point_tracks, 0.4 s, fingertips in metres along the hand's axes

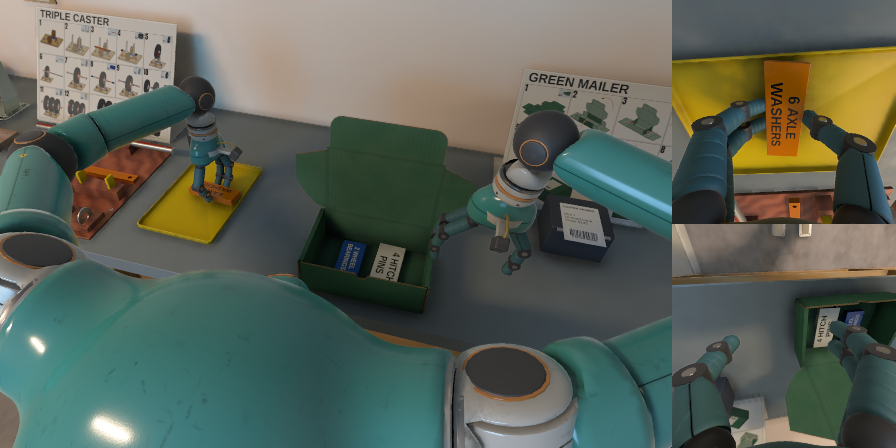R 215 51 715, -14 64 76, -96 -28 6, 100, tips 0 -59 145, 12 58 147, -12 58 146. L -279 -81 1045, -3 73 69, -39 62 -68, 37, tips 0 28 145, 12 -26 147, -12 -26 147. Base. Camera 1551, 2 -73 -68
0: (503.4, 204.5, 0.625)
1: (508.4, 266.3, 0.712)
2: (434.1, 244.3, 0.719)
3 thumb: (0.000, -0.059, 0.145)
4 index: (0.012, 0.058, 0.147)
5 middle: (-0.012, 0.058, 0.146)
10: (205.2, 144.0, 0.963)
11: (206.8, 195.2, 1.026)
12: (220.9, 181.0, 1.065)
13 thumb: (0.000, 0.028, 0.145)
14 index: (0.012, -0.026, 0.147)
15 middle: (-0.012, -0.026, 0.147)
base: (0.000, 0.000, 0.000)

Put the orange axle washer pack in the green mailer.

0: (503.7, 204.4, 0.624)
1: (508.6, 266.2, 0.711)
2: (434.4, 244.2, 0.718)
3 thumb: (0.000, -0.060, 0.145)
10: (212.4, 129.2, 0.896)
11: (216.0, 182.9, 0.965)
12: (226.7, 171.9, 0.993)
13 thumb: (0.000, 0.022, 0.144)
14 index: (0.012, -0.022, 0.146)
15 middle: (-0.012, -0.022, 0.146)
